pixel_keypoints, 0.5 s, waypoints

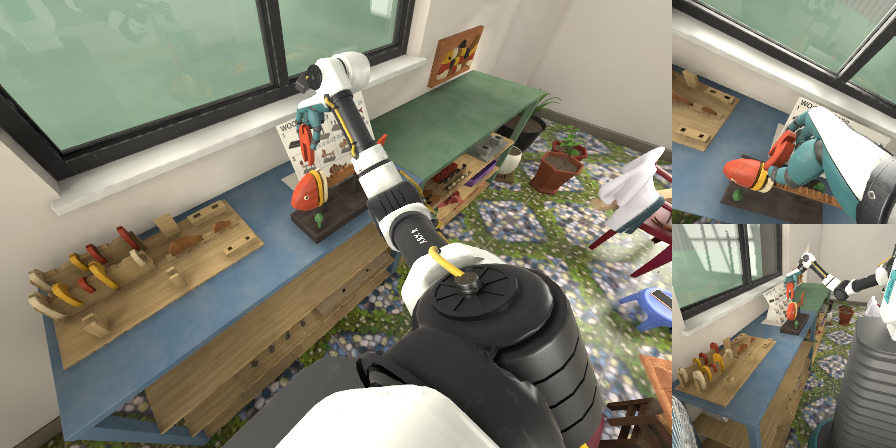R -81 -234 734, -18 74 65, -60 -61 53, 33, tips 15 14 124, 15 78 125, 6 45 63, -10 42 56, -22 42 51. Base. Head -43 49. Camera 739, 0 -65 -76

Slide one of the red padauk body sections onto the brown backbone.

R473305500472377506465369495t501512499i501489499m500500500r500500500l500500500 B494493488
